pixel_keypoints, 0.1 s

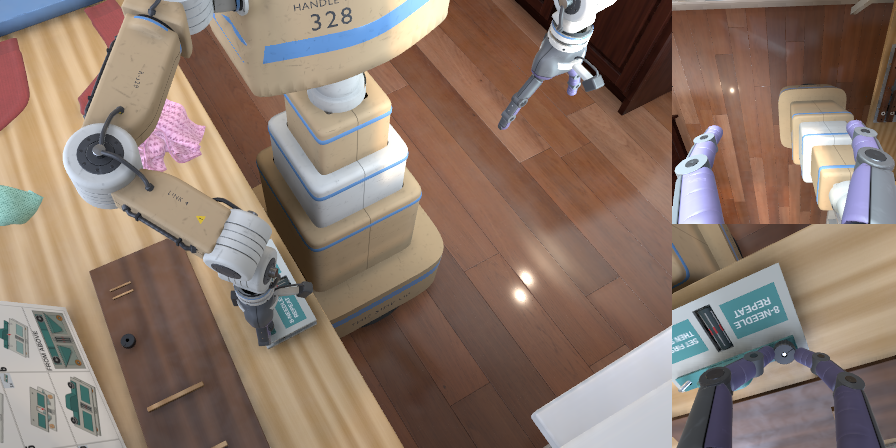R -122 173 1067, 1 50 87, 8 86 -50, 19, tips 0 -18 146, 0 18 146. L 349 -204 1048, 1 50 87, -87 44 -24, 126, tips 0 75 146, 0 -74 147. Base. Camera 1778, -1 -50 -86

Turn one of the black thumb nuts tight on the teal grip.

R421605499429637496430656502t500503499i500496499 L722244500 B500500500
